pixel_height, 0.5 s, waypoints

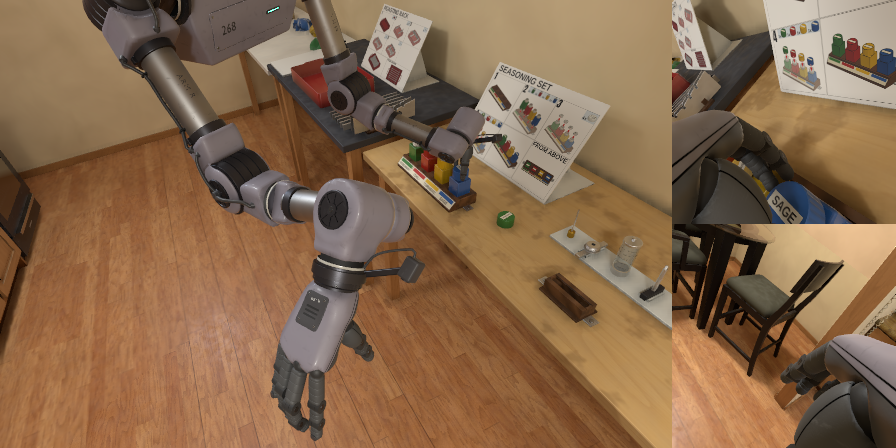R -57 485 257, 8 99 -11, -63 -3 -78, 96, tips 15 -12 123, 26 105 124, 5 106 125, -16 106 122, -40 102 103. L 280 698 1014, 1 100 -1, -9 -1 -100, 51, tips 15 -14 124, 24 -80 125, 5 -80 125, -11 -40 66, -27 -38 59. Base. Camera 809, -8 64 76, 99 13 0

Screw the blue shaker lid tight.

R339387323500500500500 L460168111500504500490t500495500i500505500m500505500r500500500l500500500
